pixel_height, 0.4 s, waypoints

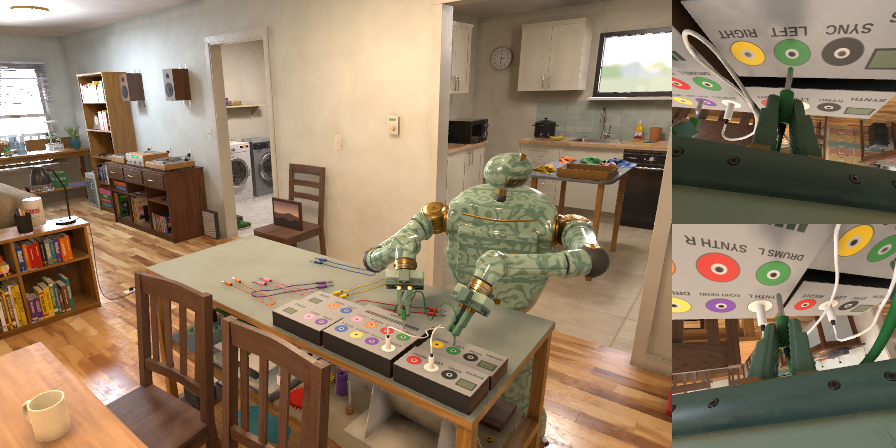R 180 620 1197, -12 73 -67, 98 -2 -20, 12. L 310 645 1131, -55 77 -31, 48 -1 -88, 13. Base. Camera 758, -1 28 96, 100 3 0

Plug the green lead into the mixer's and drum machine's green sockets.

R402315124500500500488 L453331103500500500488 B500500500
